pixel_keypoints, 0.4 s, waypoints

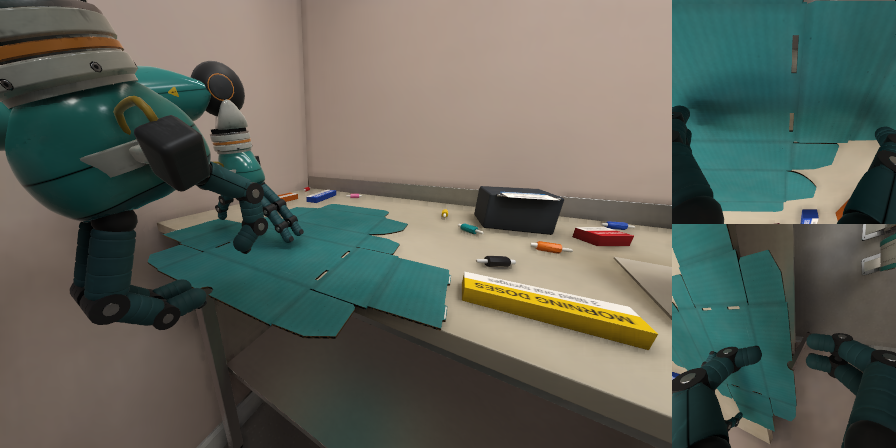R -104 45 205, 20 77 61, -49 61 -62, 44, tips 0 -31 130, 12 30 131, -12 30 131. L -158 10 438, 8 90 43, -85 -17 50, 126, tips 0 101 127, 12 -99 131, -12 -102 129. Base. Head 22 19. Camera 162, 0 -95 -32

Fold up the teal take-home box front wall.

R286381505414534509353619495t500500500i500500500m500500500 L415432551401510526458526573t500501499i500497497m500500500 B500500500 E499500
